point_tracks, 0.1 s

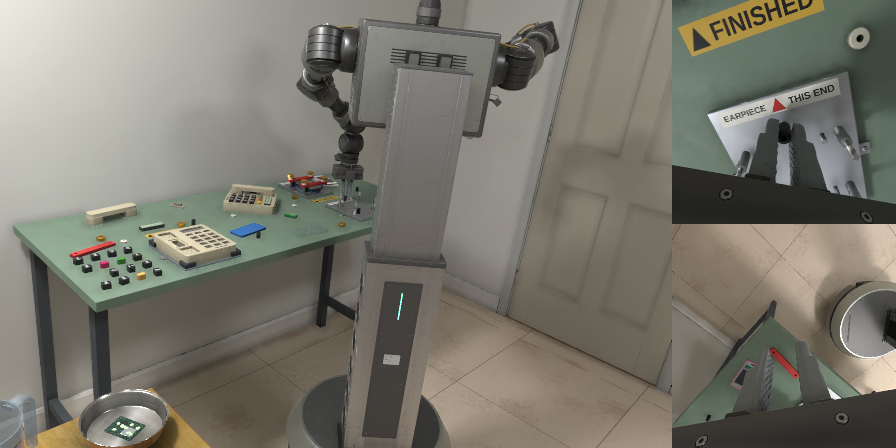R 504 -339 2140, -11 93 35, 18 36 -91, 23. L 35 -107 2162, -10 93 35, 96 0 27, 12. Base. Camera 692, 10 -93 -35
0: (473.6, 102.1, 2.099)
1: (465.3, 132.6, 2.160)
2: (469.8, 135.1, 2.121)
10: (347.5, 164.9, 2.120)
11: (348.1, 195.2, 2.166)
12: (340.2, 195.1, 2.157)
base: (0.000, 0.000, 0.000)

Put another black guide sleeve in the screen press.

0: (473.6, 102.1, 2.099)
1: (465.4, 132.7, 2.160)
2: (469.9, 135.1, 2.121)
10: (347.4, 166.5, 2.122)
11: (347.4, 196.7, 2.168)
12: (340.6, 196.6, 2.160)
